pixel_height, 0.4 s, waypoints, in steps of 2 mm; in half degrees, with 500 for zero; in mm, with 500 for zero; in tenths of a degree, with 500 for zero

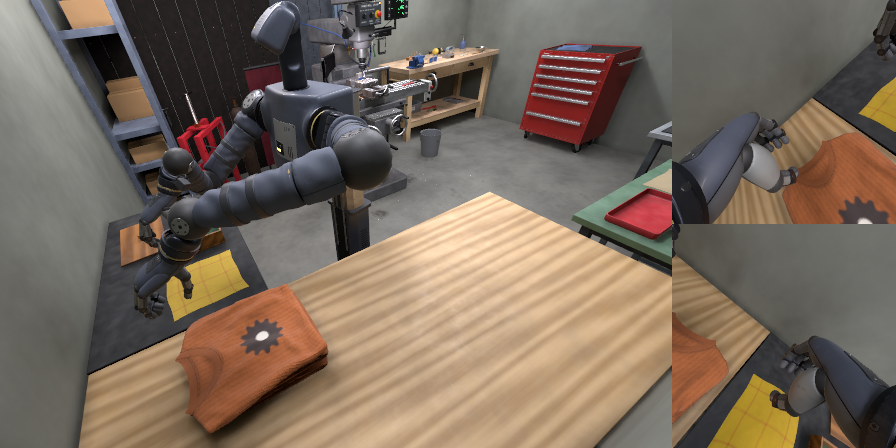R -518 487 650, 2 100 -6, -81 -2 -59, 38, tips 15 21 124, 21 73 125, 4 74 125, -12 75 122, -27 76 109. L -392 468 421, -4 100 6, 95 2 30, 38, tips 15 -20 124, 21 -73 125, 4 -74 125, -12 -74 122, -28 -77 110. Base. Camera 1576, -6 59 81, 100 10 0

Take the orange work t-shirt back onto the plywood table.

R161274549493513497501t500500500i500500500m500500500r500500500l500500500 L169344548505476503501t500500500i500500500m500499500r500500500l500500500 B500500500
